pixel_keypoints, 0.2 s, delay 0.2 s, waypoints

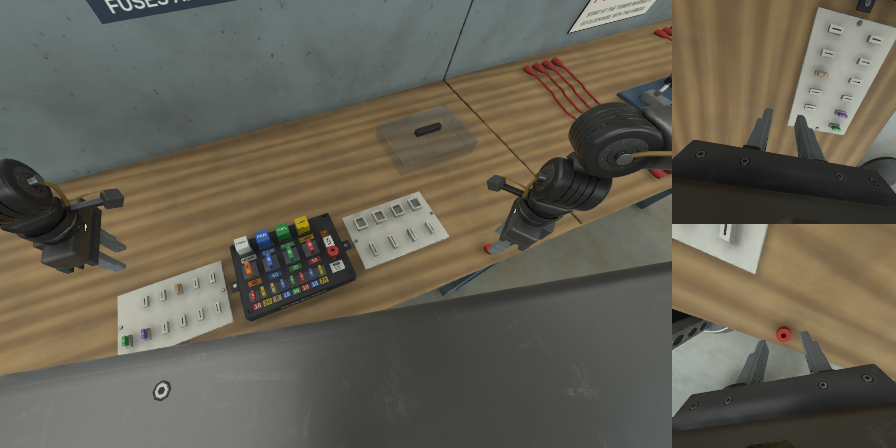R 369 37 605, 0 48 88, 54 -74 40, 46. L -426 63 519, 0 48 88, 35 82 -45, 32. Base. Camera 602, 0 -48 -88

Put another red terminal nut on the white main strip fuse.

R693483508655540506664507506 L226504503281565503282530502 B500500500
